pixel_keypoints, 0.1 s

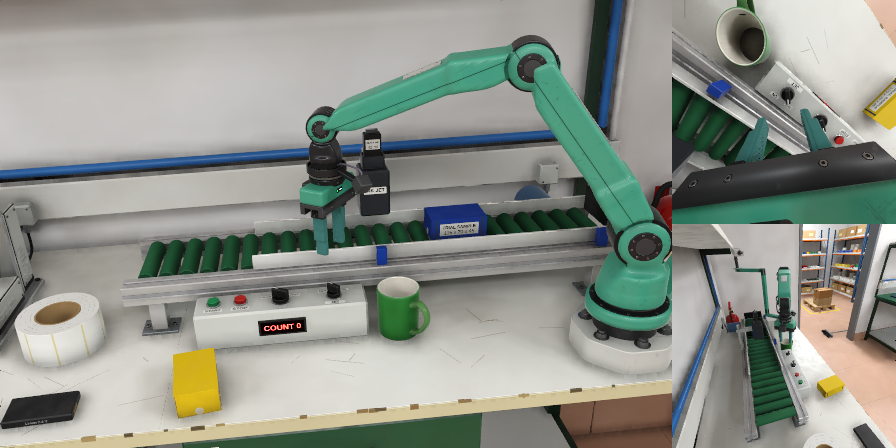R -9 32 1169, 5 91 42, -52 38 -77, 46. Camera 697, -5 -91 -42

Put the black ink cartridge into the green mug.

R491369493501454496488475491
